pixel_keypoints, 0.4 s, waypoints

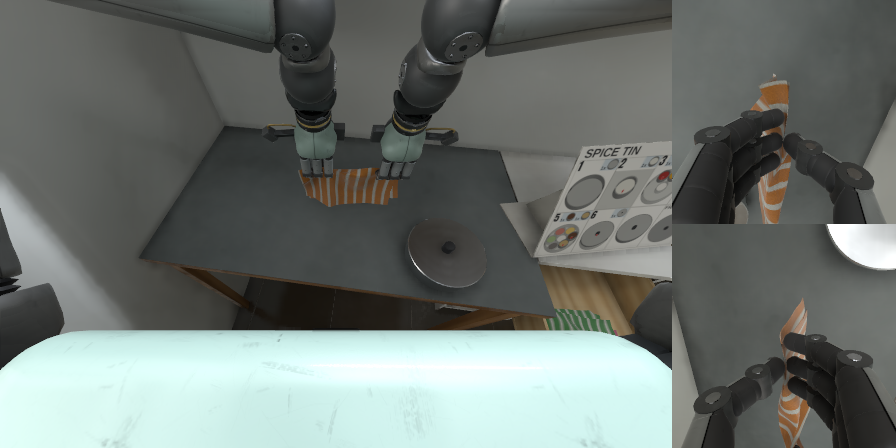R 122 -130 517, 0 28 96, -1 96 -28, 0, tips 0 -8 144, 23 9 147, 0 9 146, -23 9 147. L -38 -136 522, -1 30 96, 1 -96 30, 0, tips 0 8 144, 23 -9 146, 0 -8 145, -23 -10 146. Base. Head 0 58. Camera 1373, 0 -53 -85

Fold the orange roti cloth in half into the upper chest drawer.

R567363502551409502552420502t500502499i500500500m500493497r500500500 L479359502483406501483418501t500497499i500501500m500506497r500500499 B438408473 E501500
